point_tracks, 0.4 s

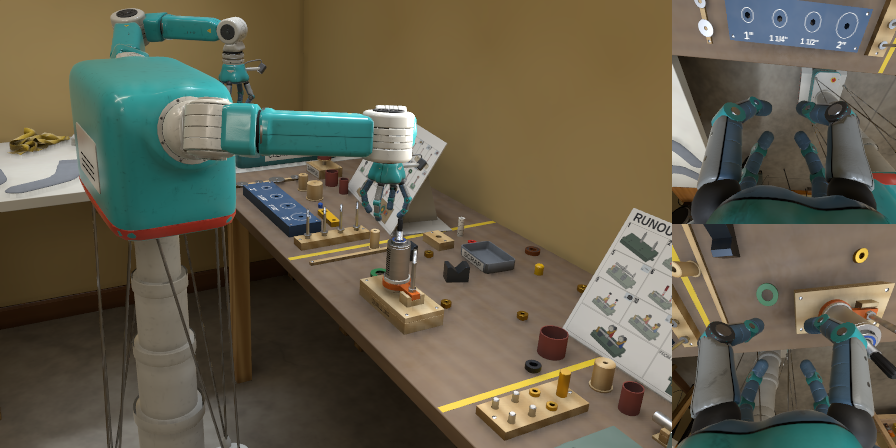R 113 -31 1618, -4 93 38, -40 33 -85, 61, tips 0 -37 123, 37 0 123, 0 37 123, -37 0 123. L -286 -327 1964, -2 93 38, 97 11 -21, 40, tips 0 27 123, 26 0 123, 0 -26 123, -27 0 123. Base. Camera 771, 3 -93 -38
0: (386.8, 160.3, 1.573)
1: (389.3, 204.3, 1.652)
2: (377.4, 215.3, 1.583)
3: (0.000, -0.037, 0.123)
4: (0.037, 0.000, 0.123)
5: (0.000, 0.037, 0.123)
6: (-0.037, 0.000, 0.123)
10: (232.5, 64.5, 1.919)
11: (243.9, 108.2, 1.958)
12: (224.0, 106.6, 1.971)
13: (0.000, 0.027, 0.123)
14: (0.026, 0.000, 0.123)
15: (0.000, -0.026, 0.123)
16: (-0.027, 0.000, 0.123)
base: (0.000, 0.000, 0.000)

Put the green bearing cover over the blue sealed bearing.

0: (384.5, 189.2, 1.644)
1: (387.3, 230.0, 1.724)
2: (375.4, 241.7, 1.655)
3: (0.000, -0.037, 0.124)
5: (0.000, 0.038, 0.123)
6: (-0.037, 0.000, 0.124)
10: (232.5, 64.5, 1.919)
11: (244.0, 108.2, 1.958)
12: (224.0, 106.6, 1.971)
16: (-0.028, 0.000, 0.123)
